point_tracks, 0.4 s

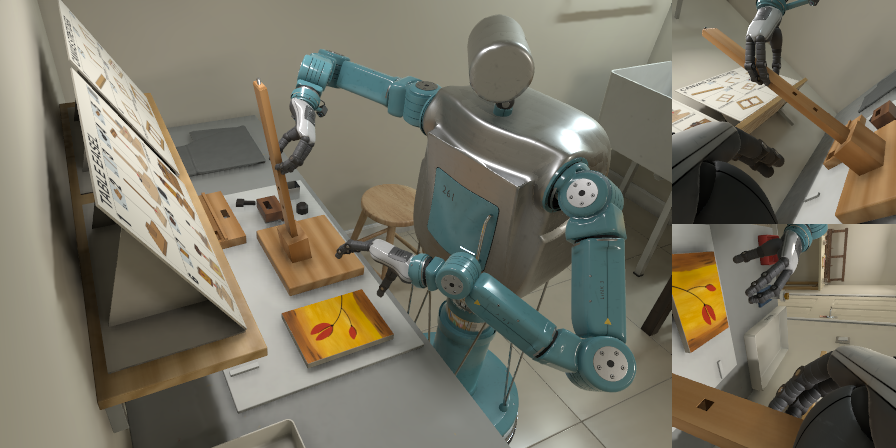R -125 -136 1150, -68 72 14, 44 55 -71, 34, tips 15 21 124, 24 70 125, 7 70 125. L 55 101 1101, -54 47 70, 68 73 4, 96, tips 15 12 123, 21 -106 124, 4 -106 125. Camera 895, 5 -80 -60
0: (314.7, 119.7, 1.133)
1: (273.6, 155.2, 1.169)
2: (282.5, 166.6, 1.131)
3: (0.015, 0.021, 0.124)
4: (0.024, 0.070, 0.125)
5: (0.007, 0.070, 0.125)
10: (396.8, 246.1, 1.017)
11: (380.1, 291.0, 1.103)
12: (342.6, 250.8, 1.099)
13: (0.015, 0.012, 0.123)
14: (0.021, -0.106, 0.124)
15: (0.004, -0.106, 0.125)

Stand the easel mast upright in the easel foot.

0: (317.6, 136.8, 1.162)
1: (278.6, 172.5, 1.193)
2: (285.0, 181.0, 1.165)
3: (0.016, 0.045, 0.118)
4: (0.022, 0.059, 0.122)
5: (0.006, 0.058, 0.121)
10: (396.9, 246.1, 1.017)
11: (380.2, 291.0, 1.103)
12: (342.6, 250.8, 1.099)
